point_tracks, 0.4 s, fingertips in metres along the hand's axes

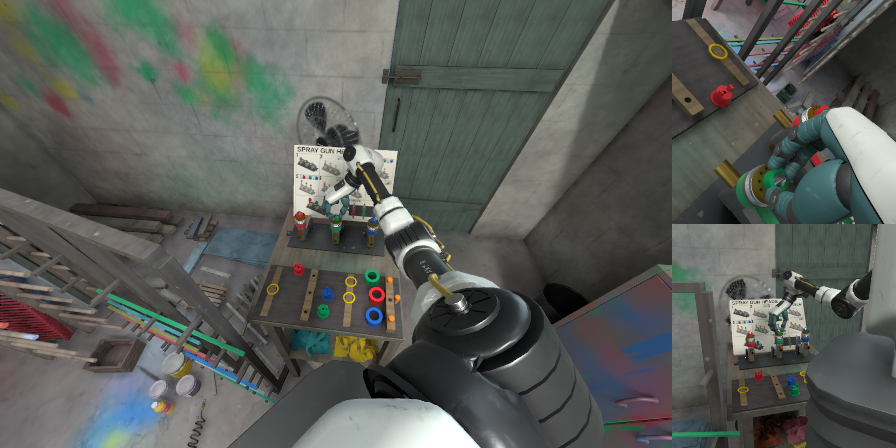R 1 -30 820, 0 70 71, -99 12 -11, 13, tips 15 33 124, 25 60 125, 5 61 125, -10 42 57, -22 41 52. Base. Head -40 45. Camera 1538, 0 -70 -72
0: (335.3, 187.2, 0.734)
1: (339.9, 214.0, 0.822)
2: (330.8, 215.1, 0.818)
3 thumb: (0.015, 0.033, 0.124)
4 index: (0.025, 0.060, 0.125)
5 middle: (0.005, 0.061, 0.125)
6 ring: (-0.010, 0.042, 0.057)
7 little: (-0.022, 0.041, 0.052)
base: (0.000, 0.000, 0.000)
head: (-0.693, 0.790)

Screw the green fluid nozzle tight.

0: (335.3, 187.0, 0.734)
1: (338.1, 214.2, 0.820)
2: (332.5, 214.5, 0.819)
3 thumb: (0.020, 0.065, 0.108)
4 index: (0.021, 0.044, 0.118)
5 middle: (0.005, 0.044, 0.117)
6 ring: (-0.010, 0.042, 0.056)
7 little: (-0.021, 0.041, 0.052)
